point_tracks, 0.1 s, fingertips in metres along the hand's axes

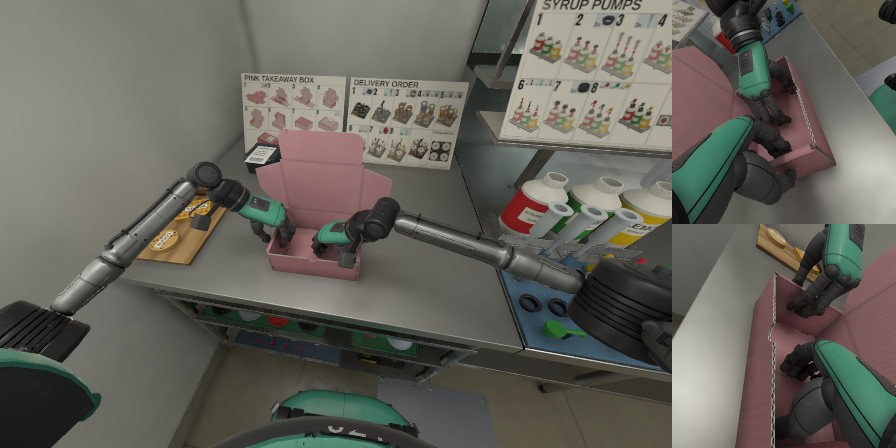R -11 90 587, 0 68 74, -85 -38 35, 60, tips 15 8 124, 21 83 125, 4 83 125, -12 85 122, -28 87 110. L -152 45 575, 1 67 74, -100 4 -2, 11, tips 16 -36 122, 24 -60 126, 6 -63 125, -10 -41 60, -22 -40 54. Base. Head 7 42. Camera 508, -1 -68 -73
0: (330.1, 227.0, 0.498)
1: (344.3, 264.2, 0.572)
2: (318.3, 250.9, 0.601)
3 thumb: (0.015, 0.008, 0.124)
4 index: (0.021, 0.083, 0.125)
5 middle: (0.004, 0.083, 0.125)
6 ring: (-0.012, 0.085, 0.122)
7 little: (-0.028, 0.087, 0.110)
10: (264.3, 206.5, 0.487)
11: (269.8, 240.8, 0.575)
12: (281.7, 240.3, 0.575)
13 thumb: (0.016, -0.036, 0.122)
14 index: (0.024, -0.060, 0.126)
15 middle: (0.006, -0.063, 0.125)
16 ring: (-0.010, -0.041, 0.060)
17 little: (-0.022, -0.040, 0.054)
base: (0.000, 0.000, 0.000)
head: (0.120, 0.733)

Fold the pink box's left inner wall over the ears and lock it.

0: (331.2, 231.3, 0.508)
1: (344.7, 267.4, 0.582)
2: (319.8, 254.5, 0.610)
3 thumb: (0.015, 0.011, 0.125)
5 middle: (0.004, 0.083, 0.126)
10: (265.5, 206.2, 0.489)
11: (272.8, 240.4, 0.577)
12: (280.6, 240.1, 0.578)
13 thumb: (0.017, -0.048, 0.118)
14 index: (0.022, -0.049, 0.122)
15 middle: (0.006, -0.054, 0.121)
16 ring: (-0.010, -0.041, 0.059)
17 little: (-0.021, -0.041, 0.054)
